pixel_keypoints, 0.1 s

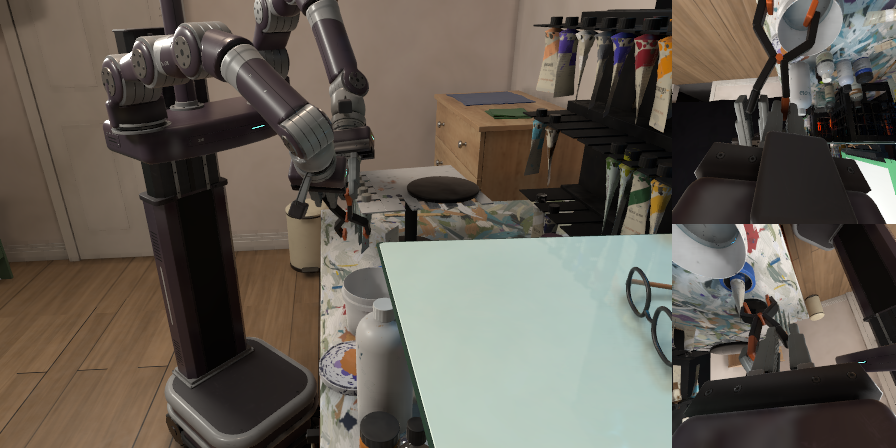R -18 -48 928, 11 39 91, -98 -8 15, 18. L 22 -61 920, -2 95 -30, 96 -7 -27, 10. Camera 1370, -4 -92 -40

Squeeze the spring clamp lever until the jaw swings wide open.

R479414500494461501484460498 L511365500515450502505451499
